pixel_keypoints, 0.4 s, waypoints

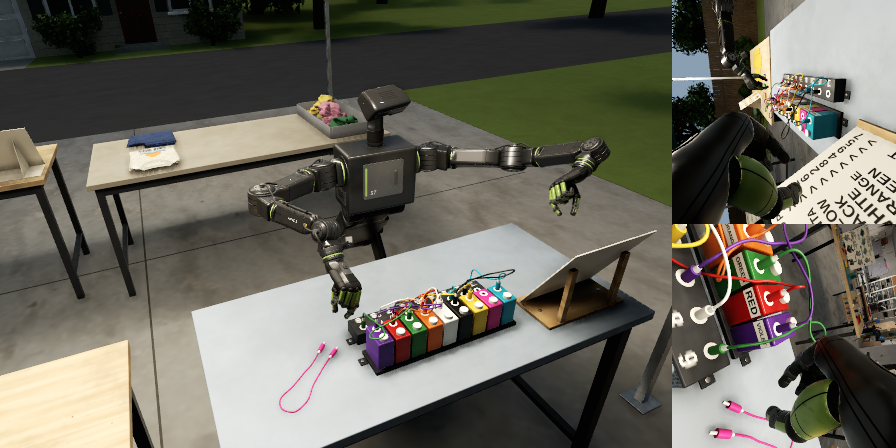R 15 237 1228, -23 96 17, 77 29 -57, 12, tips 15 28 124, 15 67 125, 7 43 74, -10 40 66, -21 39 60. L 698 -38 1368, -3 96 -28, 100 0 -8, 13, tips 15 -27 124, 16 -66 126, 7 -44 74, -10 -40 66, -21 -39 59. Base. Camera 935, -4 -87 -49

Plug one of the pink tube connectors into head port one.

R493594519478655498485659504t500500500i500500500m500500500r500500500l500500500 L723425500734480500720480500t500499500i500500500m500500500r500500500l500500500 B500500500
